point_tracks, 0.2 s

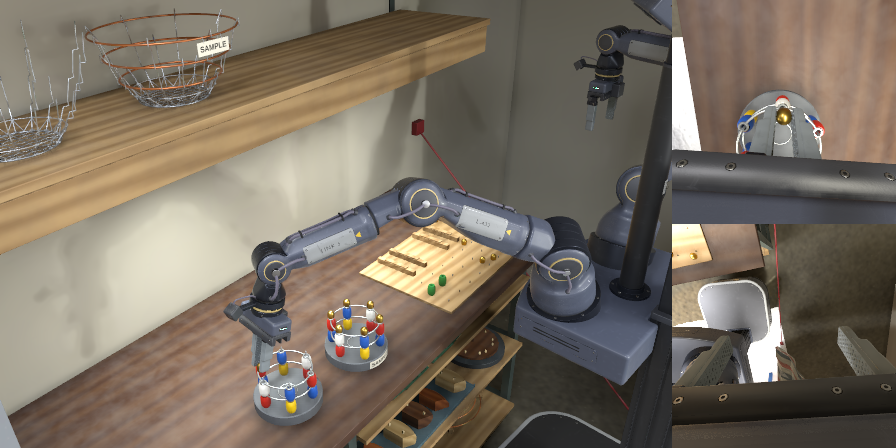R 747 -294 1731, 5 87 48, 73 -36 58, 110. L -154 283 1249, -13 93 33, -67 -33 66, 16. Base. Camera 993, -4 -87 -48
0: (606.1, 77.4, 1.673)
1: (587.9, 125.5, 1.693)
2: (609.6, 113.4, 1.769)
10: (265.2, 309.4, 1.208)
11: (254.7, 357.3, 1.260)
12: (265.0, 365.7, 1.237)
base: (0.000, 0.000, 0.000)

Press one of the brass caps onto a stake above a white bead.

0: (606.1, 77.4, 1.673)
1: (587.8, 125.5, 1.693)
2: (609.6, 113.4, 1.769)
10: (266.4, 314.4, 1.215)
11: (258.1, 363.7, 1.262)
12: (263.9, 368.4, 1.249)
